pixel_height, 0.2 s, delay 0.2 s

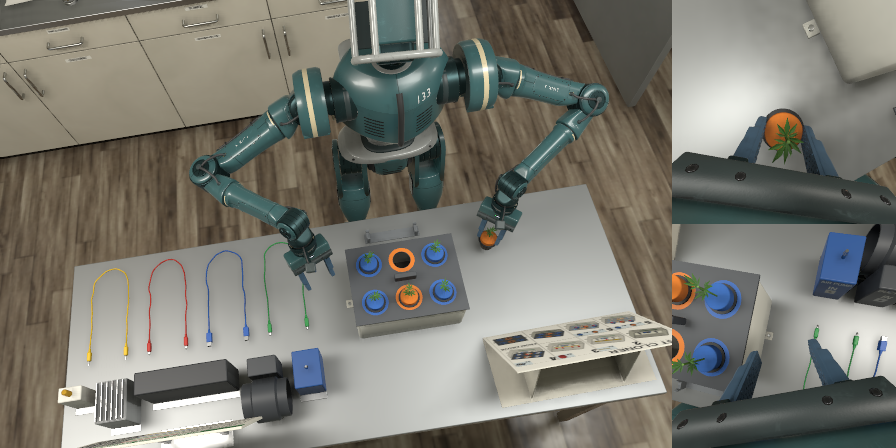R -161 1400 529, 20 93 -32, -85 0 -52, 62. L 325 1557 703, -18 94 -29, -85 0 52, 45. Base. Camera 1617, -7 90 44, 100 8 0

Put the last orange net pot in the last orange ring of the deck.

R288280185505529502500 L488235060500500500491 B500500500
